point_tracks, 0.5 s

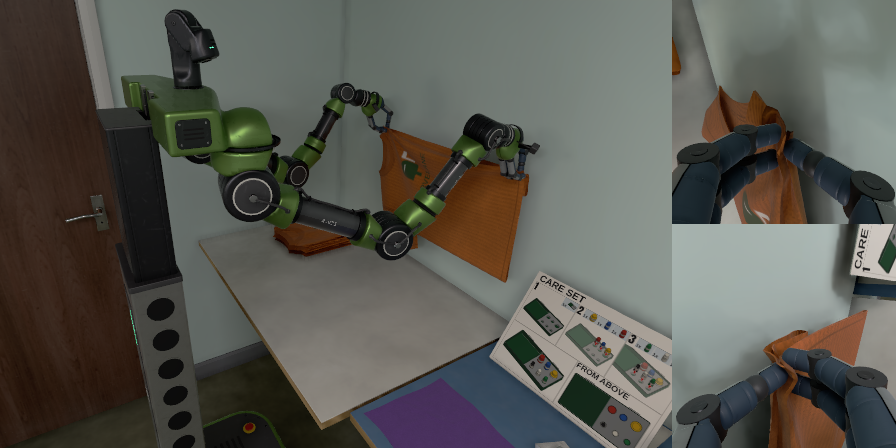R 516 -146 1222, 50 60 63, -59 76 -25, 0, tips 0 -5 141, 12 7 144, -12 8 144. L 194 -382 1708, 51 59 63, 80 -60 -8, 1, tips 0 8 142, 12 -10 144, -12 -9 144. Base. Camera 919, 3 -91 -42
0: (507.6, 140.7, 1.147)
1: (520.2, 168.5, 1.224)
2: (516.7, 173.8, 1.219)
3: (0.000, -0.005, 0.141)
4: (0.012, 0.007, 0.144)
5: (-0.012, 0.008, 0.144)
10: (370.6, 102.6, 1.632)
11: (386.5, 124.3, 1.707)
12: (382.3, 127.6, 1.708)
13: (0.000, 0.008, 0.142)
14: (0.012, -0.010, 0.144)
15: (-0.012, -0.009, 0.144)
base: (0.000, 0.000, 0.000)

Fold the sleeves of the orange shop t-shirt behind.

0: (507.6, 140.7, 1.146)
1: (520.3, 168.6, 1.224)
2: (516.8, 173.8, 1.219)
3: (0.000, 0.013, 0.131)
4: (0.012, -0.008, 0.137)
5: (-0.012, -0.008, 0.136)
10: (370.5, 102.6, 1.632)
11: (386.4, 124.4, 1.707)
12: (382.3, 127.5, 1.708)
13: (0.000, -0.013, 0.130)
14: (0.012, 0.007, 0.136)
15: (-0.012, 0.007, 0.137)
